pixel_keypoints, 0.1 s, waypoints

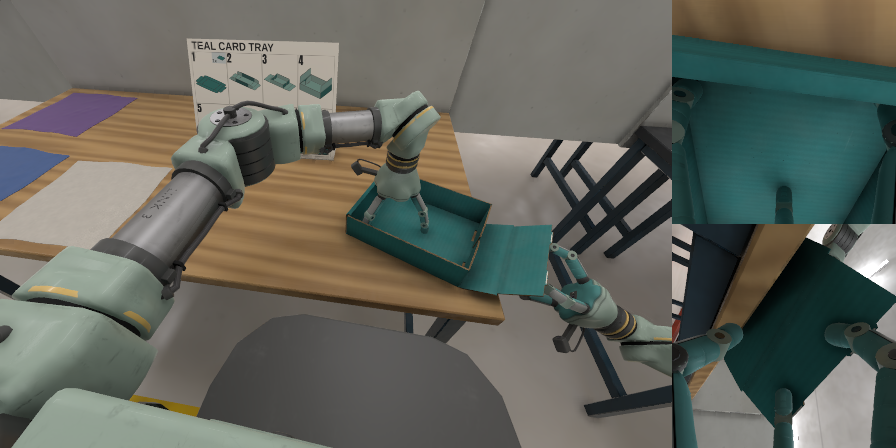R 377 88 518, -82 -56 14, 23 -53 -82, 80, tips 0 -48 146, 41 24 146, -41 23 146. L 126 -15 627, 0 66 75, -10 -74 66, 142, tips 0 82 146, 71 -41 146, -71 -41 147. Base. Head 10 48. Camera 1274, 0 -66 -75

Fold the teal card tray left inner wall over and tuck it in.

R749608478669569487713533476t500501500i500501500m499503499 L560434513545460506559532517t500497501i494501502m504502502
